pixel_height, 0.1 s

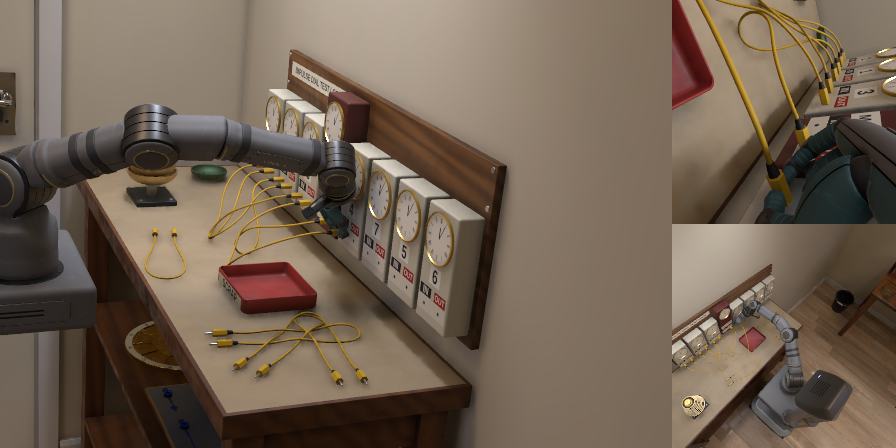R 71 656 1825, 42 89 19, -41 0 91, 2, tips 16 29 90, 16 49 93, 6 38 53. Base. Camera 760, 3 33 94, 100 -9 0

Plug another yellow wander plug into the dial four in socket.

R340234104500500501503t501498500i500502500m500500500
